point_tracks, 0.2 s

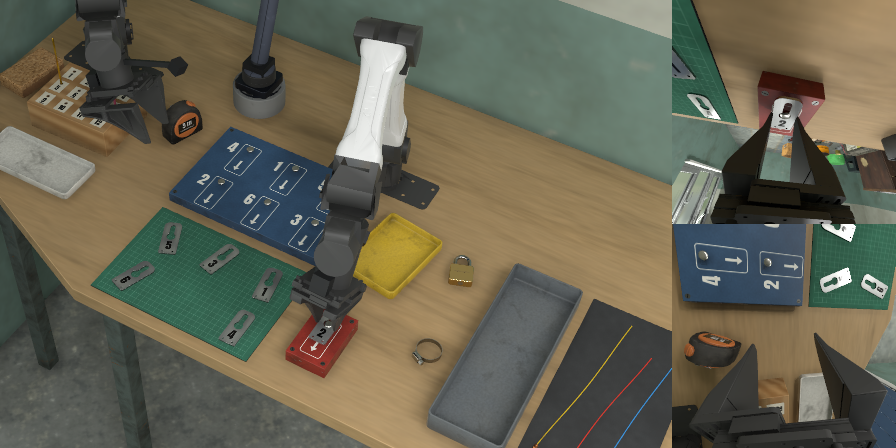R -314 -167 1940, 20 86 47, -26 51 -82, 75. L -12 150 1755, -27 87 41, 86 40 -30, 29. Camera 1440, 4 -67 -74
0: (134.4, 62.1, 1.884)
1: (164.6, 114.6, 1.979)
2: (142.9, 138.7, 1.901)
10: (348.3, 252.9, 1.706)
11: (341.1, 325.5, 1.748)
12: (314.2, 312.2, 1.763)

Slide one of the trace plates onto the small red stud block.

10: (348.1, 254.5, 1.707)
11: (338.1, 325.5, 1.751)
12: (316.8, 314.9, 1.763)
